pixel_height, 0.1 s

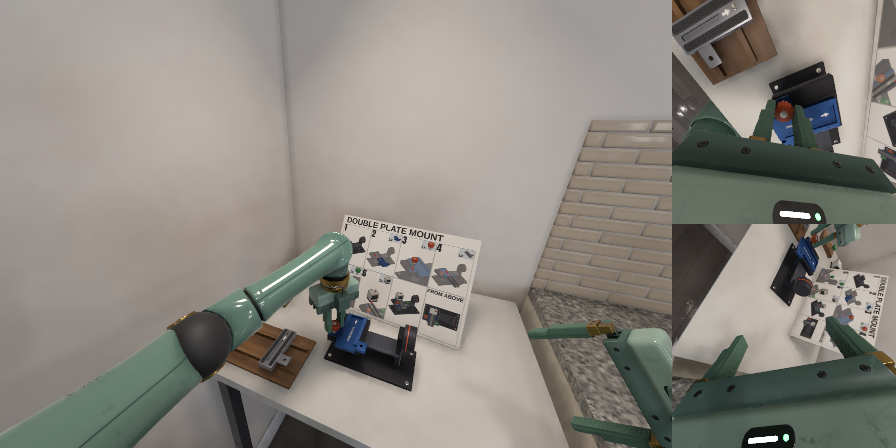R 326 345 244, -48 67 57, -28 -73 62, 110. L -4 469 469, 0 100 0, 85 0 53, 24. Base. Head 15 23. Camera 573, 0 39 92, 100 0 0

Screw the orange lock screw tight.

R560376228 L333324102500556500488 B500500500
